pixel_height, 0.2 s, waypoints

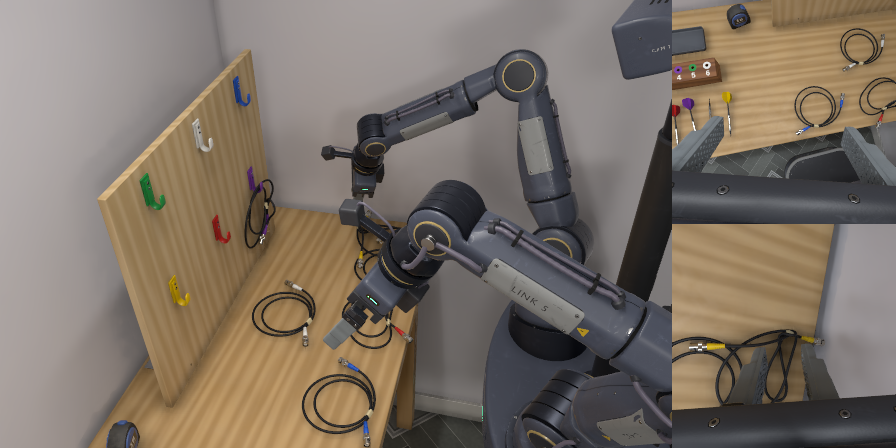R 5 863 1258, -18 92 36, 1 -36 93, 31. L -3 608 617, -45 85 27, 52 0 86, 110. Camera 1013, -3 60 80, 100 5 0

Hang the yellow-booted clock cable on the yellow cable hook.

R363195142490515495500
